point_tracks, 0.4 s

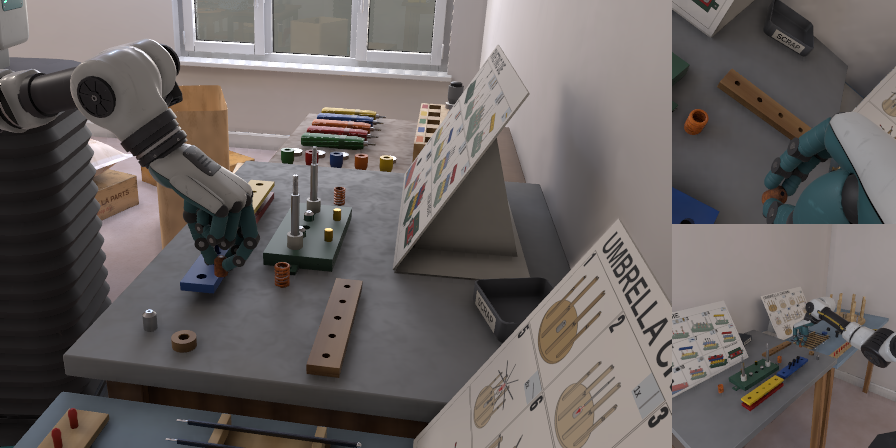R -136 37 779, -4 91 40, 99 10 -13, 7, tips 16 35 124, 24 55 125, 6 59 125, -10 43 56, -22 42 51. Base. Camera 1232, 3 -92 -40
0: (216.5, 157.4, 0.731)
1: (208.9, 253.1, 0.781)
2: (231.1, 255.6, 0.778)
3: (0.016, 0.035, 0.124)
4: (0.024, 0.055, 0.125)
5: (0.006, 0.059, 0.125)
6: (-0.010, 0.043, 0.056)
7: (-0.022, 0.042, 0.051)
base: (0.000, 0.000, 0.000)

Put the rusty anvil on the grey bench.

0: (217.5, 206.3, 0.752)
1: (213.0, 297.0, 0.802)
2: (228.9, 298.8, 0.799)
3: (0.016, 0.046, 0.121)
4: (0.023, 0.051, 0.124)
5: (0.006, 0.052, 0.122)
6: (-0.011, 0.043, 0.056)
